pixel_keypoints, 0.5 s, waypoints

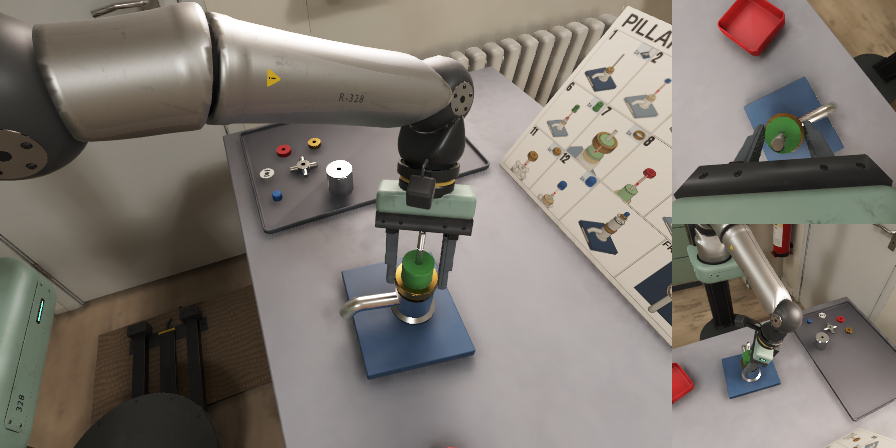R 106 67 496, 0 91 41, -98 -9 19, 54. Base. Camera 530, -9 -64 -76

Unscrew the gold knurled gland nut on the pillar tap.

R548465482593550543566600458 B500500500
